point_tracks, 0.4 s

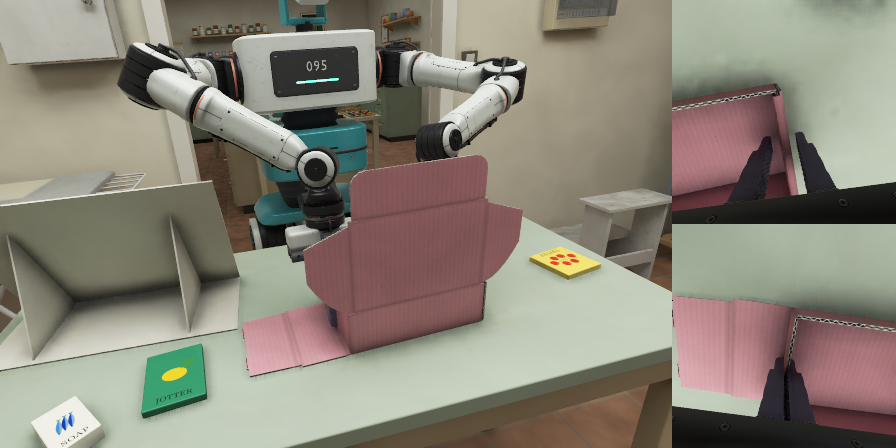R 1 160 686, 11 96 25, 96 -17 23, 3. L 224 105 737, 20 94 27, 95 -26 19, 34. Base. Camera 1230, -7 -92 -38
0: (327.7, 249.7, 0.657)
1: (329.2, 317.0, 0.683)
2: (341.8, 314.2, 0.689)
10: (447.7, 218.5, 0.705)
11: (469.0, 275.6, 0.742)
12: (442.8, 283.9, 0.732)
base: (0.000, 0.000, 0.000)

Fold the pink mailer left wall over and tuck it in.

0: (327.1, 252.0, 0.657)
1: (329.1, 318.9, 0.685)
2: (340.4, 316.4, 0.689)
10: (458.4, 214.8, 0.707)
11: (465.6, 277.1, 0.740)
12: (442.5, 279.8, 0.727)
